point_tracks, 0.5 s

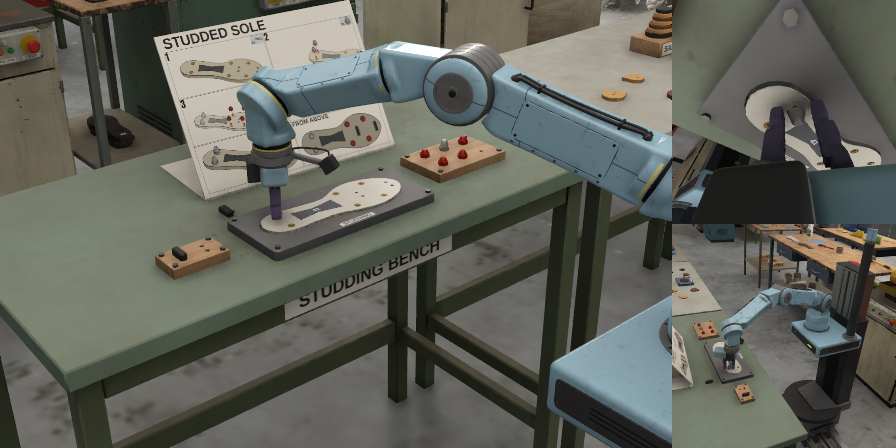R -98 -22 1572, 3 89 46, -11 -45 89, 26. Base. Camera 1608, -3 -89 -45
0: (270.9, 141.6, 1.518)
1: (276.0, 215.6, 1.552)
2: (274.5, 203.4, 1.592)
base: (0.000, 0.000, 0.000)

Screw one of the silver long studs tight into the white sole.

0: (276.4, 139.6, 1.523)
1: (292.4, 209.8, 1.568)
2: (268.6, 204.7, 1.588)
